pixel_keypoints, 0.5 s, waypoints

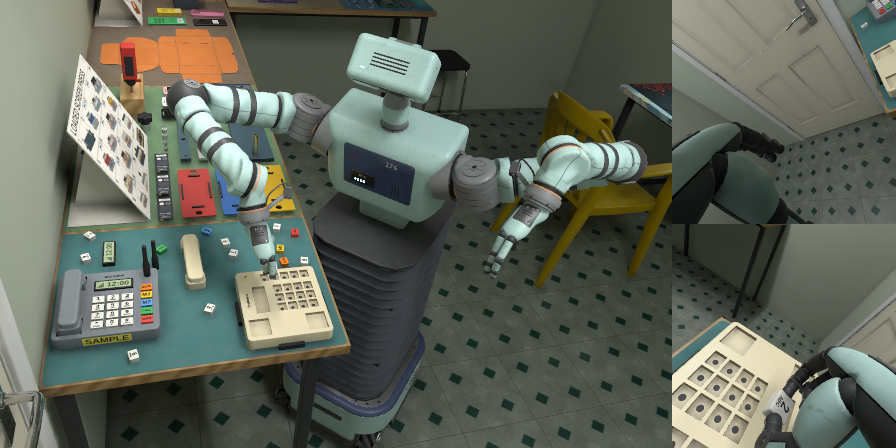R -136 98 1214, 9 68 73, 16 72 -68, 10, tips 16 23 91, 15 54 92, 5 37 53. L 306 63 1053, -12 79 61, 64 -41 65, 81, tips 13 10 103, 18 -89 104, 3 -90 105. Base. Camera 933, 11 -78 -61

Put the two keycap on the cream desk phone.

R425511500435562497436572503t500509496i502490495m500500500 L685472499676532500652568500i500500500 B497471565
